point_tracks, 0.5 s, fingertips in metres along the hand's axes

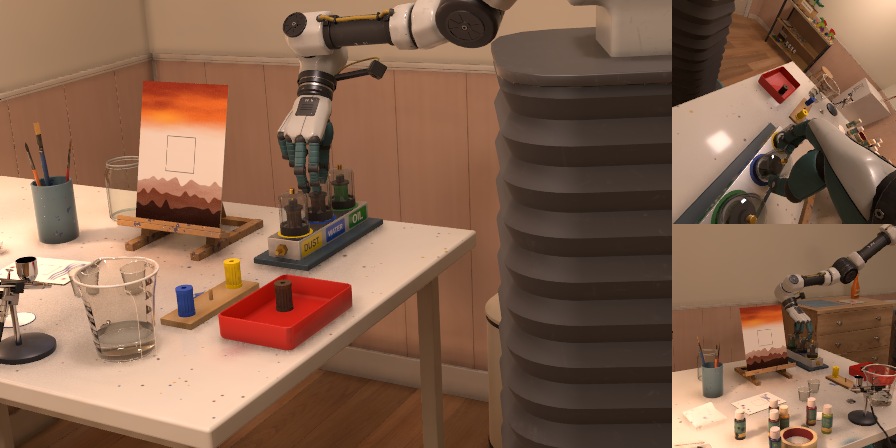R -32 -71 1843, 5 95 31, -32 31 -89, 40, tips 16 20 124, 24 74 125, 7 75 125, -10 42 56, -22 41 51. Base. Camera 1338, -6 -95 -31
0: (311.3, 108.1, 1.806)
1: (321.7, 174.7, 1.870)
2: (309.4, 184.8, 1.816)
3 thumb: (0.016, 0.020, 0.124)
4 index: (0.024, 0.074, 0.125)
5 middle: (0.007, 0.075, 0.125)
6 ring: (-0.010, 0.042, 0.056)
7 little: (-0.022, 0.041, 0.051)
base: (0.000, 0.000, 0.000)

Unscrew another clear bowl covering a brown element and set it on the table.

0: (310.7, 108.4, 1.806)
1: (319.6, 176.2, 1.863)
2: (311.7, 183.8, 1.822)
3 thumb: (0.016, 0.038, 0.120)
4 index: (0.023, 0.063, 0.123)
5 middle: (0.006, 0.064, 0.122)
7 little: (-0.021, 0.041, 0.051)
